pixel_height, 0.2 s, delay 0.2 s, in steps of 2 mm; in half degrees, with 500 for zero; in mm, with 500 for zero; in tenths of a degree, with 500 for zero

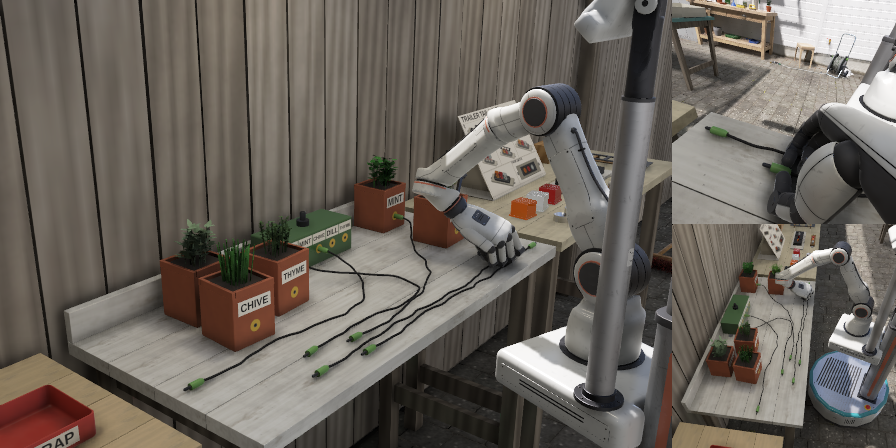R 436 727 1815, 31 89 33, 78 -4 -63, 0, tips 25 51 151, 26 80 152, 9 62 102, -14 57 91, -30 56 82. Base. Camera 1573, 0 33 95, 100 0 0

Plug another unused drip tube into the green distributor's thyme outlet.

R499259423500500500514t498491505i498513506m500500503r500500502l500500502 B500500500
